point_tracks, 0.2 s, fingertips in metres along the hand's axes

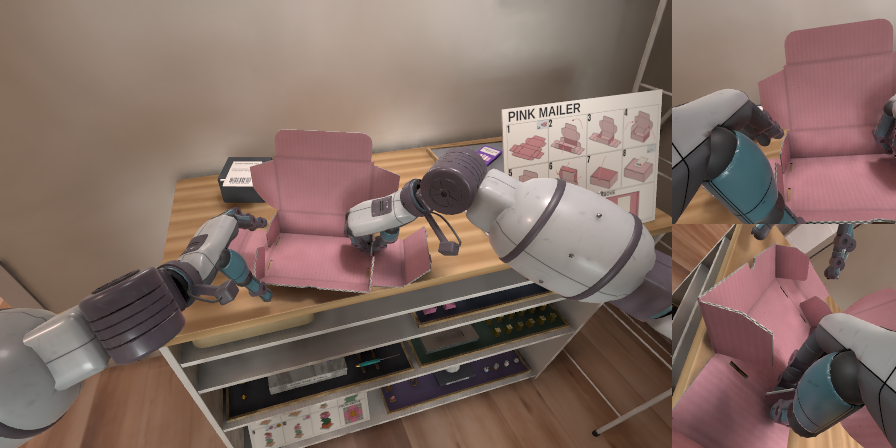R 71 43 699, 3 45 89, -99 -8 8, 0, tips 21 44 153, 29 61 153, 6 64 153. L -140 60 602, 41 31 86, 20 89 -42, 119, tips 22 14 152, 30 -127 154, 5 -130 155. Base. Head 0 41. Camera 513, 0 -76 -65
0: (371.9, 216.8, 0.592)
1: (372.8, 243.6, 0.698)
2: (363.5, 242.8, 0.699)
3 thumb: (0.021, 0.044, 0.153)
4 index: (0.029, 0.061, 0.153)
5 middle: (0.006, 0.064, 0.153)
10: (211.0, 237.8, 0.499)
11: (263.0, 292.1, 0.573)
12: (255.1, 222.0, 0.631)
13 thumb: (0.022, 0.014, 0.152)
14 index: (0.030, -0.127, 0.154)
15 middle: (0.005, -0.130, 0.155)
base: (0.000, 0.000, 0.000)
head: (0.000, 0.714)

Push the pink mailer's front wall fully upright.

0: (371.2, 225.1, 0.609)
1: (372.5, 251.0, 0.714)
2: (363.4, 250.2, 0.716)
3 thumb: (0.023, 0.059, 0.149)
4 index: (0.029, 0.056, 0.151)
5 middle: (0.007, 0.063, 0.152)
10: (212.8, 237.2, 0.504)
11: (263.9, 291.6, 0.578)
12: (256.2, 222.2, 0.636)
14 index: (0.030, -0.129, 0.154)
